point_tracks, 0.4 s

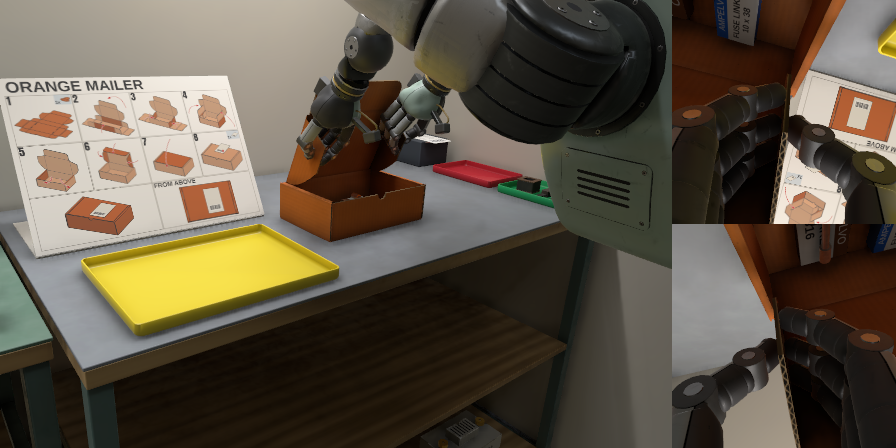R 123 -174 1158, -45 61 66, -82 1 -57, 0, tips 0 -9 144, 23 5 146, 0 7 146, -23 8 146. L -42 -135 1026, -40 60 69, -67 32 -67, 0, tips 0 8 143, 23 -8 145, 0 -8 146, -23 -9 146. Base. Camera 367, 5 -94 -33
0: (425.9, 96.2, 1.079)
1: (397.7, 140.2, 1.164)
2: (390.5, 139.5, 1.152)
3: (0.000, -0.009, 0.144)
4: (0.023, 0.005, 0.146)
5: (0.000, 0.007, 0.146)
6: (-0.023, 0.008, 0.146)
10: (338.5, 101.3, 0.943)
11: (308.5, 151.5, 1.019)
12: (316.1, 148.9, 1.033)
13: (0.000, 0.008, 0.143)
14: (0.023, -0.008, 0.145)
15: (0.000, -0.008, 0.146)
16: (-0.023, -0.009, 0.146)
base: (0.000, 0.000, 0.000)

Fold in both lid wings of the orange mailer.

0: (437.6, 118.6, 1.069)
1: (402.6, 152.4, 1.161)
2: (395.5, 151.6, 1.149)
3: (0.000, 0.001, 0.139)
4: (0.023, 0.002, 0.146)
5: (0.000, 0.002, 0.143)
6: (-0.023, 0.000, 0.143)
10: (350.1, 126.9, 0.931)
11: (313.2, 165.5, 1.016)
12: (320.9, 162.4, 1.029)
13: (0.000, 0.002, 0.139)
14: (0.023, -0.006, 0.145)
15: (0.000, -0.004, 0.144)
16: (-0.023, -0.001, 0.143)
